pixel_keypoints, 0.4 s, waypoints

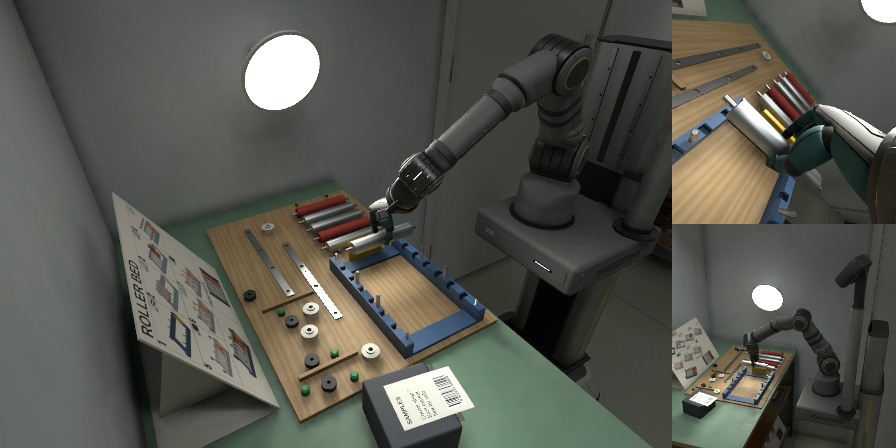R 100 29 912, 5 85 52, -47 -44 76, 13, tips 13 21 104, 13 57 105, 6 37 53. Base. Camera 647, -4 -83 -55

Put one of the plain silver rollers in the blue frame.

R589495363589579376582571368t502521493i503479493m500500500 B500500500
